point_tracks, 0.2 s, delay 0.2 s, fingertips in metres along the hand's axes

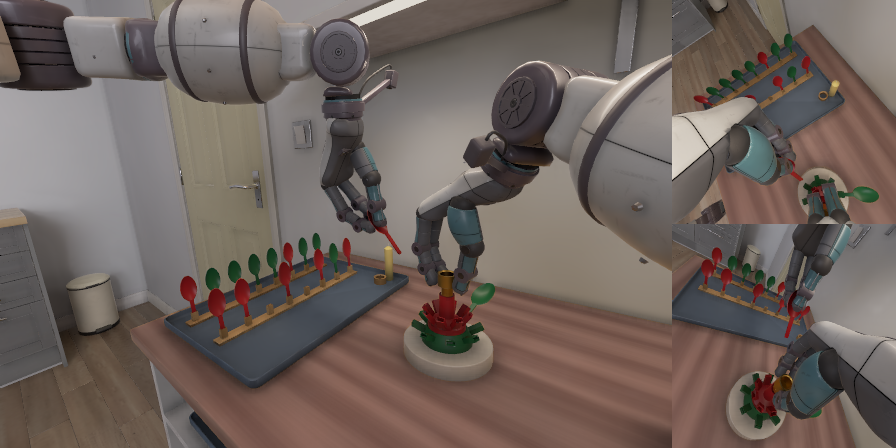R 166 78 483, 6 97 23, -43 -18 88, 21, tips 20 37 153, 34 78 154, 9 78 154. L 63 -9 544, 49 87 -9, 57 -40 -72, 0, tips 21 -50 153, 33 -62 154, 9 -64 154. Base. Camera 323, -7 -97 -23
0: (448.4, 195.1, 0.455)
1: (457.8, 280.0, 0.465)
2: (437.3, 271.0, 0.501)
3 thumb: (0.020, 0.037, 0.153)
4 index: (0.034, 0.078, 0.154)
5 middle: (0.009, 0.078, 0.154)
10: (337.7, 156.7, 0.555)
11: (376.7, 215.4, 0.537)
12: (368.8, 220.3, 0.551)
13 thumb: (0.021, -0.050, 0.153)
14 index: (0.033, -0.062, 0.154)
15 middle: (0.009, -0.064, 0.154)
base: (0.000, 0.000, 0.000)

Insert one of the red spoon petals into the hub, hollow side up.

0: (448.4, 196.3, 0.455)
1: (462.9, 283.5, 0.456)
2: (433.2, 270.4, 0.509)
3 thumb: (0.021, 0.028, 0.153)
4 index: (0.034, 0.088, 0.154)
5 middle: (0.009, 0.088, 0.154)
10: (337.8, 156.5, 0.555)
11: (376.8, 215.1, 0.537)
12: (368.8, 220.1, 0.552)
13 thumb: (0.025, -0.067, 0.147)
14 index: (0.031, -0.051, 0.150)
15 middle: (0.008, -0.057, 0.151)
